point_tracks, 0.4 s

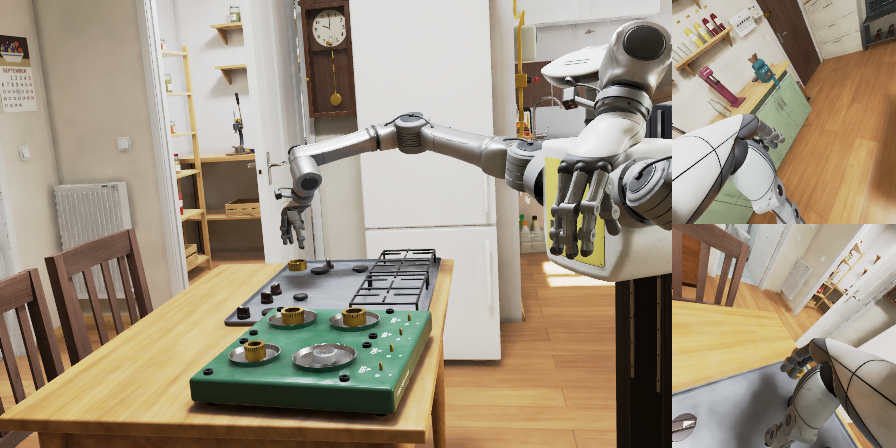R -124 54 2037, 8 98 18, -40 -13 91, 80, tips 11 3 134, 26 99 136, 7 99 135, -11 44 71. L 306 13 844, 8 98 19, 69 -19 70, 104, tips 9 10 133, 25 -112 135, 6 -113 135, -11 -113 131. Base. Camera 539, -8 -98 -18
0: (289.0, 200.9, 2.016)
1: (298.9, 243.9, 1.991)
2: (287.0, 238.6, 2.082)
3: (0.011, 0.003, 0.134)
4: (0.026, 0.099, 0.136)
5: (0.007, 0.099, 0.135)
6: (-0.011, 0.044, 0.071)
10: (585.4, 134.4, 0.821)
11: (607.5, 223.9, 0.887)
12: (562.7, 243.8, 0.800)
13: (0.009, 0.010, 0.133)
14: (0.025, -0.112, 0.135)
15: (0.006, -0.113, 0.135)
16: (-0.011, -0.113, 0.131)
base: (0.000, 0.000, 0.000)

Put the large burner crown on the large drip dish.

0: (291.0, 203.0, 2.116)
1: (298.4, 244.3, 2.090)
2: (290.5, 238.6, 2.185)
4: (0.026, 0.100, 0.136)
10: (585.4, 134.1, 0.822)
11: (607.6, 223.6, 0.887)
12: (562.8, 243.6, 0.801)
